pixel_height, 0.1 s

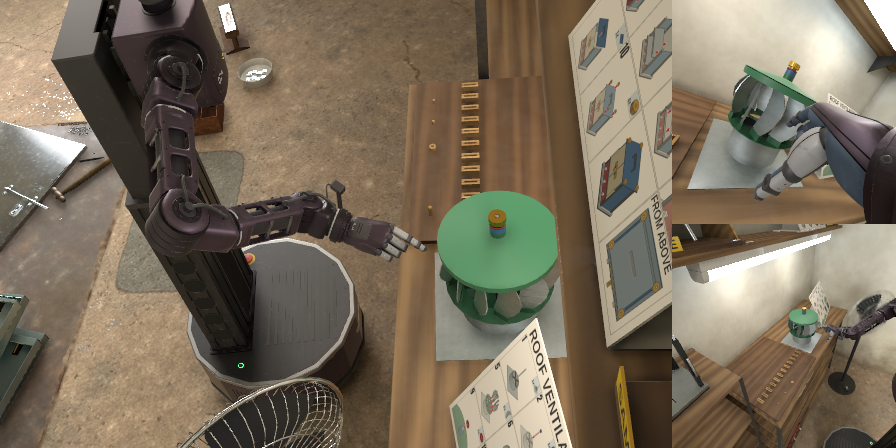R -86 1217 899, 58 82 -1, 71 -51 -49, 61, tips 13 -11 103, 13 89 104, 6 37 63, -8 34 56, -18 32 50. Base. Camera 1356, -14 77 62, 98 18 0

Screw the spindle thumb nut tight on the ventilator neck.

R406241135480489499499t500500500i500500500m500500500r500500500l500500500 B500500500
